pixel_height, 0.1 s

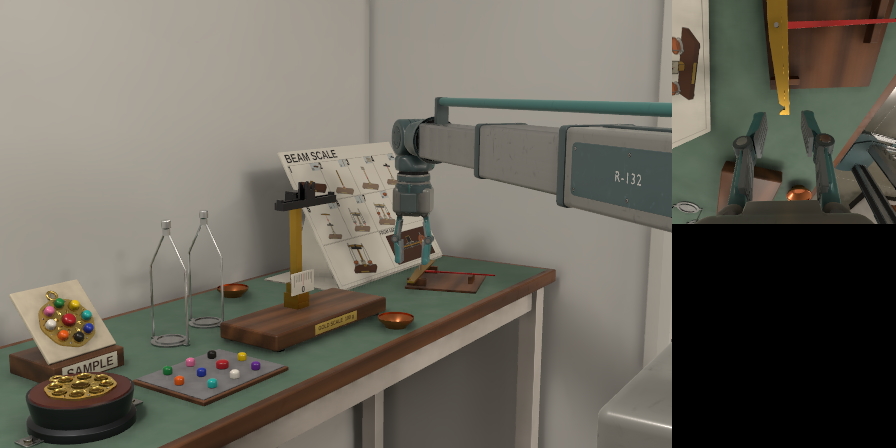R 146 314 1544, 0 100 0, 95 0 -30, 39. Base. Camera 385, 0 16 99, 100 0 0

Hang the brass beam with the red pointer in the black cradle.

R411264053500500499495 B500500500
